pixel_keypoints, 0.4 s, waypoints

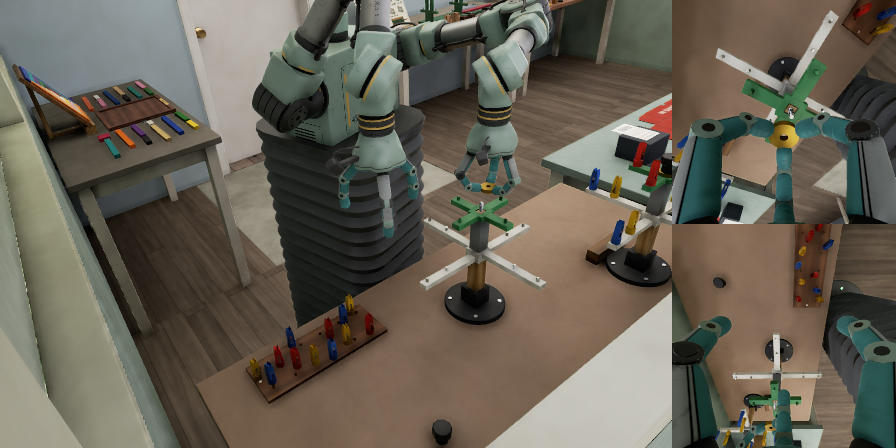R 83 -30 876, 11 83 55, -7 -55 84, 129, tips 0 -72 147, 63 36 146, -63 36 146. L 310 -70 985, 11 83 55, -99 12 0, 26, tips 0 22 132, 19 -10 132, -17 -10 132. Base. Camera 829, -10 -83 -55

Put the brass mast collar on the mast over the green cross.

R541383500552510497539443502t500501500i500500500m500500500 L648381513636463512651460512t500495497i491505495m508504495 B500500500
